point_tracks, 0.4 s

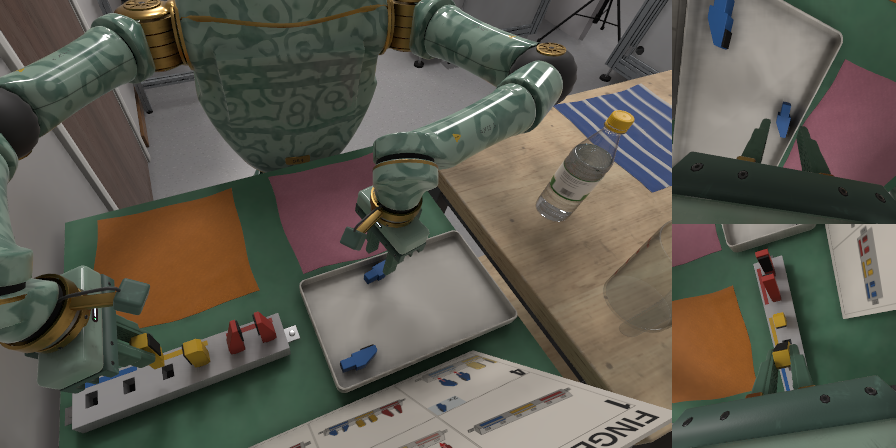R -238 152 462, 21 50 84, 36 76 -55, 17. L 75 54 626, -4 61 79, -53 -69 50, 38. Base. Camera 595, 4 -61 -80
0: (59.9, 318.8, 0.362)
1: (138.9, 333.6, 0.472)
2: (141.4, 362.0, 0.452)
10: (392.0, 209.4, 0.530)
11: (370.0, 242.9, 0.640)
12: (390.6, 268.5, 0.611)
base: (0.000, 0.000, 0.000)

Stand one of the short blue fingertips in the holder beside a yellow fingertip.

0: (74.1, 329.3, 0.382)
1: (146.2, 347.8, 0.488)
2: (147.7, 362.6, 0.477)
10: (391.5, 209.2, 0.530)
11: (369.8, 242.9, 0.640)
12: (390.5, 268.3, 0.611)
